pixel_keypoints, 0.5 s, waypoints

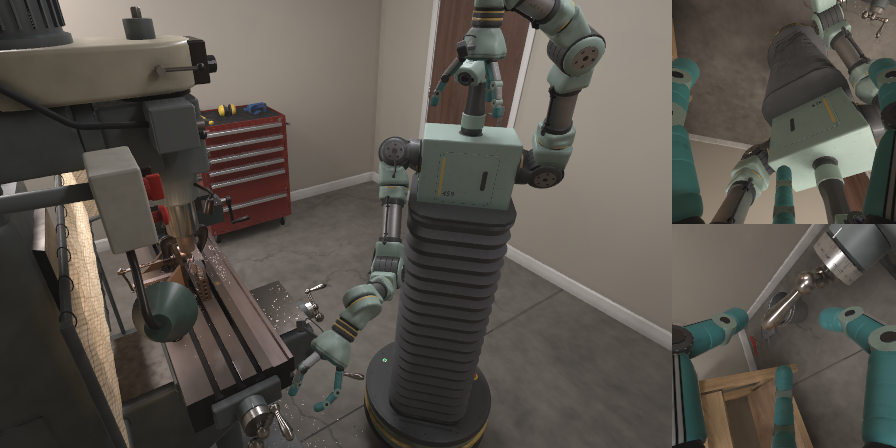R -72 376 885, -57 79 -22, 40 50 77, 68, tips 0 -42 146, 36 21 147, -36 21 147. L 302 -268 878, 0 87 50, -97 -11 19, 142, tips 0 82 147, 71 -41 147, -71 -41 147. Camera 1750, 0 -87 -50

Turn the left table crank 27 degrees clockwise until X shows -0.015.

R498690495459756496475765491t500500500i500500500m500500500 L645229500598314500674320500
